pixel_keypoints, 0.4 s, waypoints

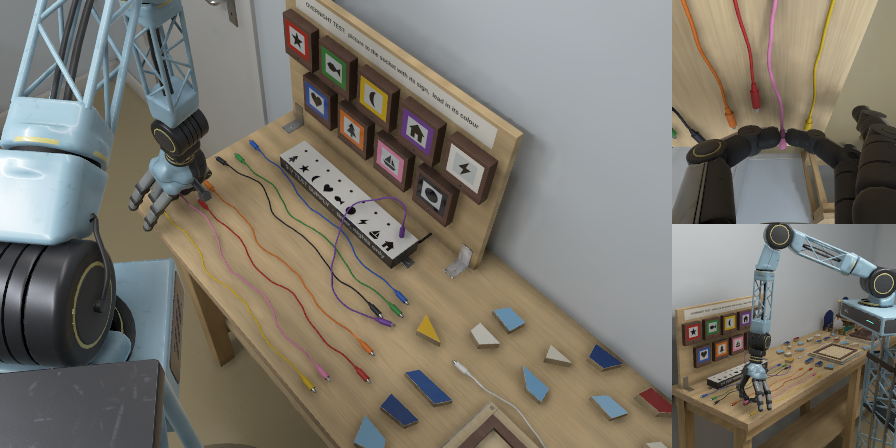R -362 -68 1441, -23 42 88, -76 48 -43, 4, tips 0 -16 158, 30 97 175, 0 11 160, -30 97 175. Base. Camera 1156, 0 -60 -80

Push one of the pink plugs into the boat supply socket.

R358393462376441459370448462t500515491i500498501m500477485r500498501 B500500500
